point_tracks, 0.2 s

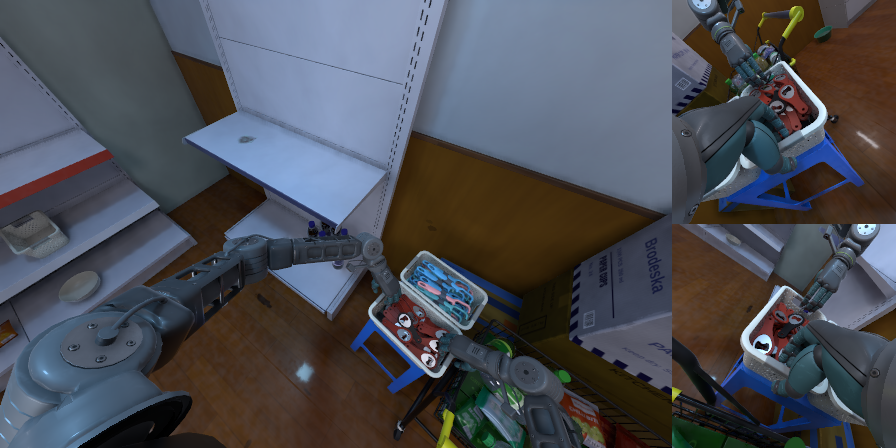R 348 405 679, 0 61 79, -69 -57 44, 32, tips 15 23 125, 21 70 126, 4 70 125, -12 71 122. L 162 254 798, 0 62 79, -70 -56 44, 35, tips 15 -22 125, 21 -73 126, 4 -71 126, -12 -72 122. Base. Head 46 52. Camera 1480, 0 -61 -79
0: (468.6, 350.2, 0.584)
1: (457.8, 364.0, 0.667)
2: (442.0, 349.7, 0.690)
3: (0.015, 0.023, 0.125)
4: (0.021, 0.070, 0.126)
5: (0.004, 0.070, 0.125)
6: (-0.012, 0.071, 0.122)
10: (386.7, 280.3, 0.703)
11: (374.6, 288.9, 0.810)
12: (386.8, 299.9, 0.786)
13: (0.015, -0.022, 0.125)
14: (0.021, -0.073, 0.126)
15: (0.004, -0.071, 0.126)
16: (-0.012, -0.072, 0.122)
base: (0.000, 0.000, 0.000)
head: (0.797, 0.909)

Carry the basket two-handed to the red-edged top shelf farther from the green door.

0: (467.4, 350.1, 0.589)
1: (456.8, 363.8, 0.673)
2: (441.2, 349.6, 0.695)
10: (386.4, 281.1, 0.708)
11: (375.0, 290.1, 0.813)
12: (385.8, 299.9, 0.792)
13: (0.015, -0.023, 0.125)
14: (0.021, -0.071, 0.126)
15: (0.004, -0.070, 0.126)
16: (-0.012, -0.070, 0.122)
head: (0.796, 0.909)
